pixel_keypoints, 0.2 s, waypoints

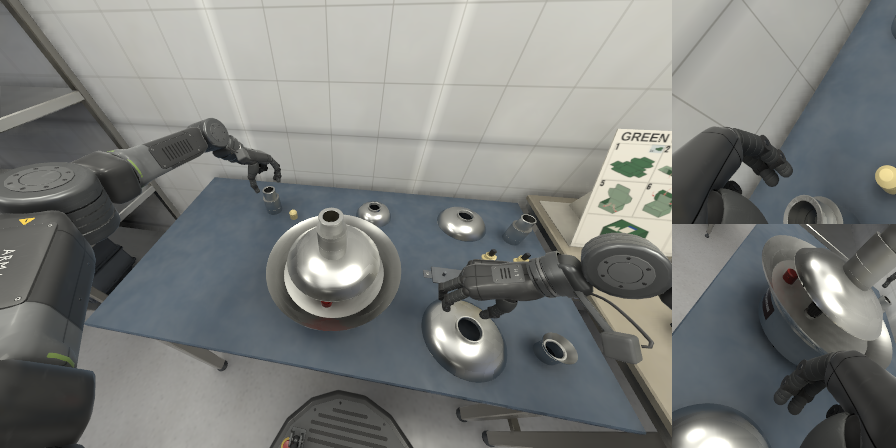R 256 166 440, 0 67 74, -95 -24 22, 53, tips 15 13 124, 24 81 125, 6 81 125, -10 40 66, -21 39 59. L -224 -132 727, 3 68 73, -64 58 -51, 63, tips 15 -7 124, 24 -85 126, 6 -86 125, -10 -40 66, -21 -39 59. Base. Head 10 39. Camera 559, -3 -68 -73

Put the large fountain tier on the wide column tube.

R672611564659652559619642543t500500500i500499500m500500500r500500499l500500499 L420387500419448496441428503t500500500i501501500m500500500r500500499l500500500 B500500500
